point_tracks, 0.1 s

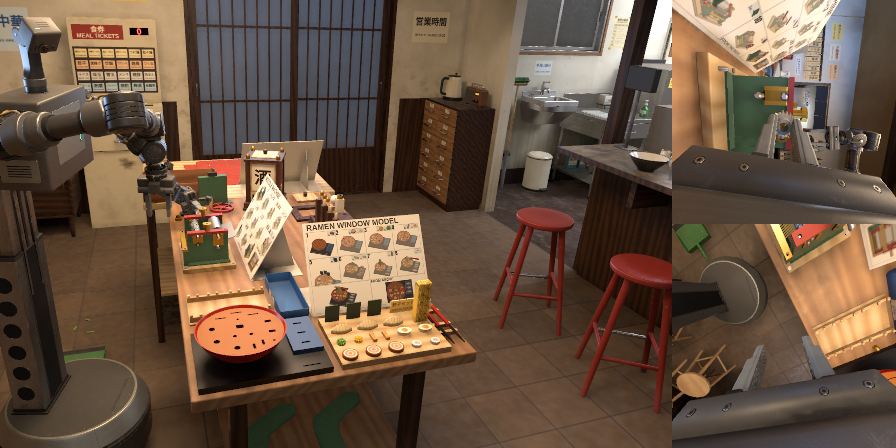R -571 -37 1764, -5 92 39, 100 3 7, 49. L -546 -51 2199, 54 33 -77, -12 -88 -46, 20. Base. Camera 941, 4 -92 -38
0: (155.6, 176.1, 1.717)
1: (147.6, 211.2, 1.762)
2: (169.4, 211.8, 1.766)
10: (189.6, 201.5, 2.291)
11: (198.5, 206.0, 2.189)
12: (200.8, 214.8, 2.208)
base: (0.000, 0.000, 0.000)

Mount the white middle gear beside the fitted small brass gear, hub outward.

0: (155.6, 176.2, 1.717)
1: (147.6, 211.3, 1.761)
2: (169.4, 211.9, 1.766)
10: (189.7, 204.3, 2.274)
11: (199.2, 210.1, 2.175)
12: (200.4, 214.8, 2.184)
